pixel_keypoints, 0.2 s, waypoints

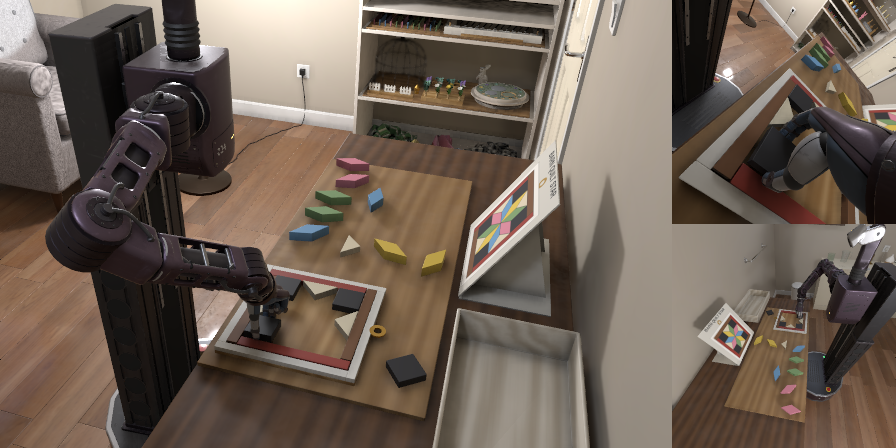R -139 190 1147, -5 89 45, 27 -42 87, 52, tips 12 7 104, 20 72 105, 5 72 105, -8 34 51, -18 33 47. Base. Camera 824, 3 -84 -54

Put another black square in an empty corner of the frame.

R425569500419662506430637495t500505500i499498500m500498500r500500500l500500500 B500500500
